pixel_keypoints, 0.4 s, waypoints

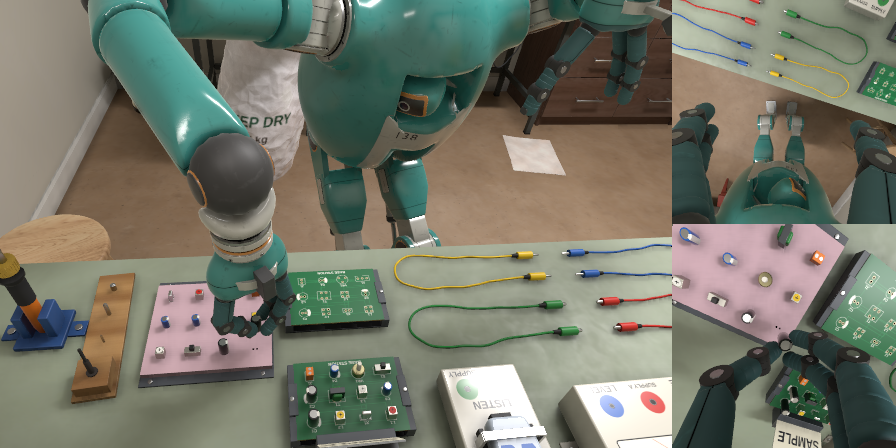R -98 122 561, -3 71 71, 79 -42 45, 3, tips 0 -11 146, 12 13 147, -12 6 146. L 309 -163 578, -7 73 68, -93 21 -32, 126, tips 0 75 145, 12 -74 147, -12 -74 147. Camera 547, 7 -73 -68

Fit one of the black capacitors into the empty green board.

R424526527427632518433616521t500503499i500493497m500499499 L785159500
